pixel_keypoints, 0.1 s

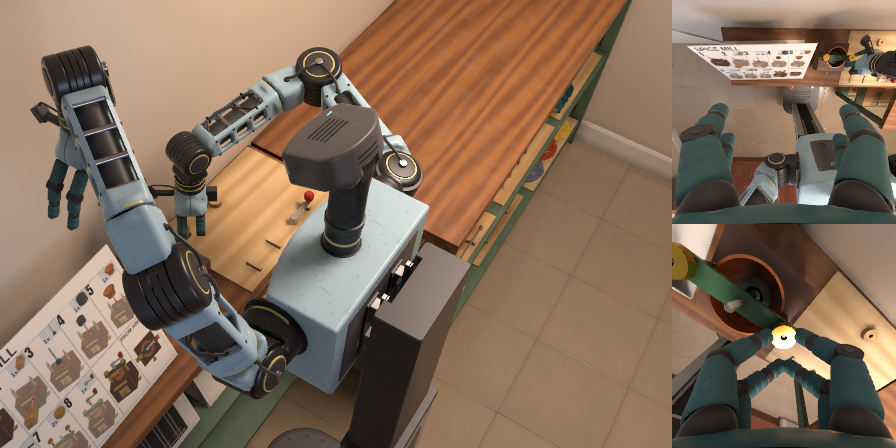R -301 10 1816, -10 65 76, -11 -76 64, 17, tips 18 -17 130, 19 17 131, -19 5 126, -19 -5 127. L -365 -53 1308, -9 65 76, 51 -62 59, 112, tips 19 66 131, 19 -66 131, -19 -66 131, -19 66 131. Base. Camera 1572, 9 -65 -76

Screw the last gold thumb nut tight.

R353453496352516499358505494t500516494i500476488m500486492r500514492 L248360500287409500228486500 B500500500
